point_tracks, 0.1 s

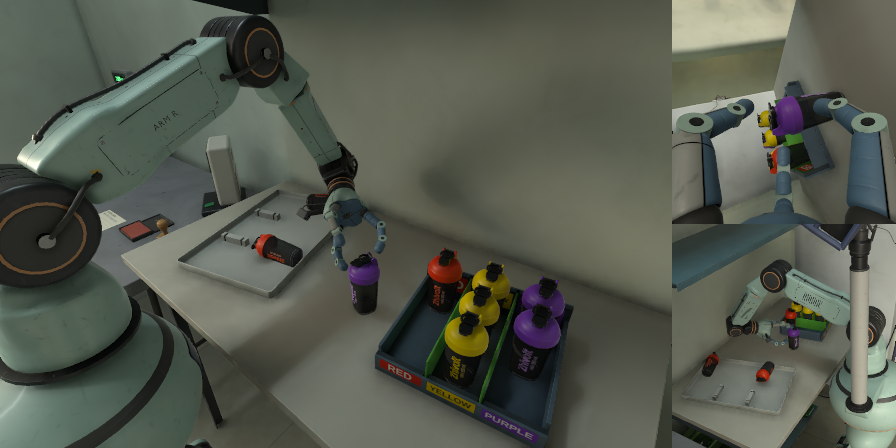R 35 52 701, 14 76 -64, 57 47 68, 76, tips 0 -46 147, 40 23 146, -40 22 146. Base. Camera 516, -5 -86 -51
0: (343.6, 204.6, 0.778)
1: (338.9, 238.9, 0.669)
2: (365.9, 259.8, 0.734)
3: (0.000, -0.046, 0.147)
4: (0.040, 0.023, 0.146)
5: (-0.040, 0.022, 0.146)
base: (0.000, 0.000, 0.000)

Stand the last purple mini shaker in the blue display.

0: (350.6, 194.9, 0.755)
1: (332.9, 240.7, 0.669)
2: (372.4, 253.1, 0.721)
5: (-0.040, 0.023, 0.146)
